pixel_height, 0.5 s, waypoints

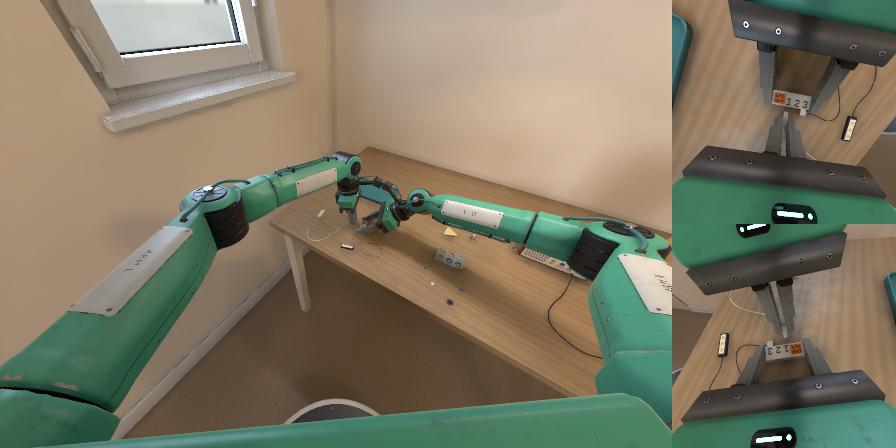R 98 543 558, -73 65 21, 28 1 96, 54. L 61 533 574, 16 99 -4, -28 0 -96, 7. Camera 561, 0 69 72, 100 0 0

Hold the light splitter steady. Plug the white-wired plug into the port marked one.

R363224016500500500490 L353221016499501497493
